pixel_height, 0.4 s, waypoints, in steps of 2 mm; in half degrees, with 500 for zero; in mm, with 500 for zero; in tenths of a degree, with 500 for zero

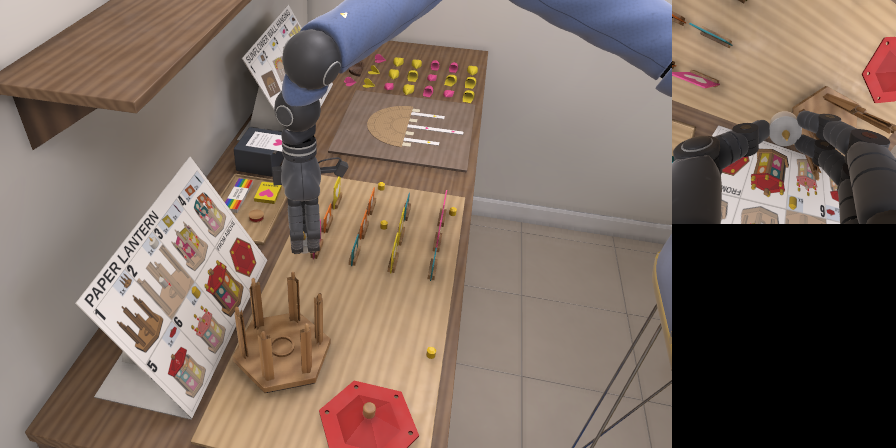R -53 742 852, 2 100 -8, 12 -8 -99, 28, tips 0 -26 176, 15 24 178, -15 24 177. Base. Camera 1742, 1 64 77, 100 -1 0

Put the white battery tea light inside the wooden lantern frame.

R279270510499488500485t500511497i500492498m500492498 B500500500
